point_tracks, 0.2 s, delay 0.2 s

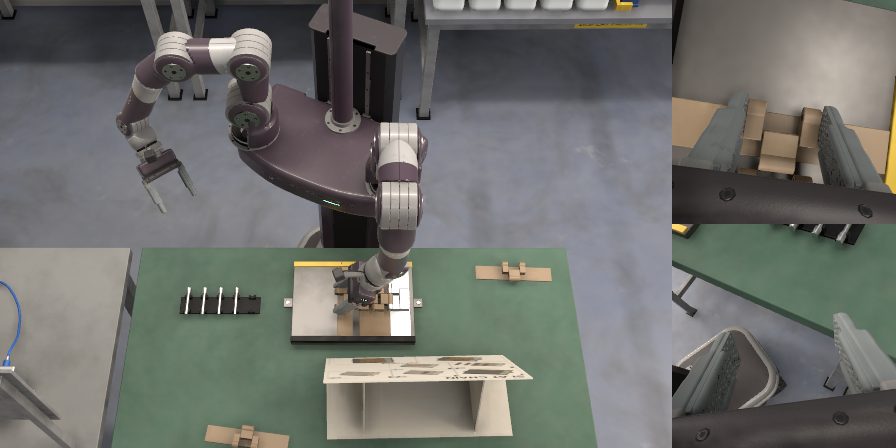R -400 -61 1978, 45 86 22, -82 50 -29, 77. L 10 181 1919, -52 43 74, 2 -86 51, 57. Base. Camera 1775, -2 -51 -86
0: (152.7, 157.1, 1.951)
1: (193.3, 189.6, 1.992)
2: (159.9, 208.5, 1.964)
10: (366.2, 278.4, 1.831)
11: (339.4, 282.8, 1.939)
12: (339.1, 311.3, 1.900)
base: (0.000, 0.000, 0.000)

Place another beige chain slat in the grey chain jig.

0: (152.8, 157.1, 1.951)
1: (193.4, 189.6, 1.992)
2: (159.9, 208.5, 1.964)
10: (370.5, 278.3, 1.832)
11: (343.6, 284.9, 1.937)
12: (343.3, 308.9, 1.904)
base: (0.000, 0.000, -0.001)
